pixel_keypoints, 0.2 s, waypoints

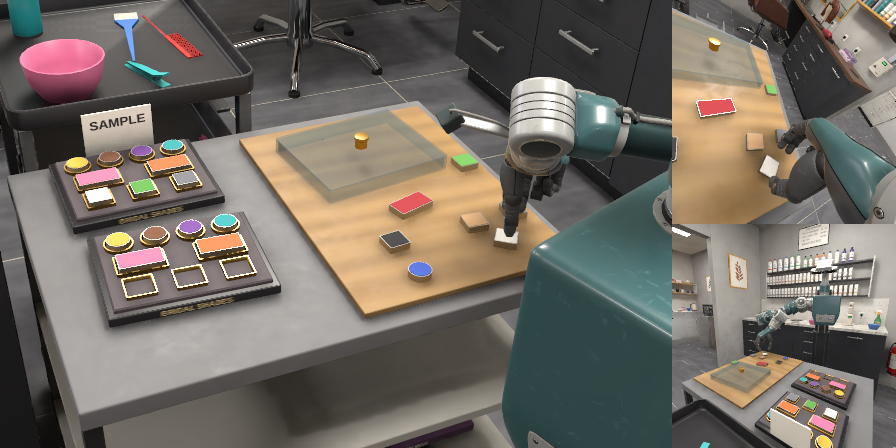R 227 -13 1215, -4 82 57, 25 -54 80, 42, tips 15 18 124, 24 75 125, 6 75 125, -10 41 66, -22 39 59. Camera 734, 4 -82 -57

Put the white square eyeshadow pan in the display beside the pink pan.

R684375505t500500500i500499500m500500500r500500500l500500500
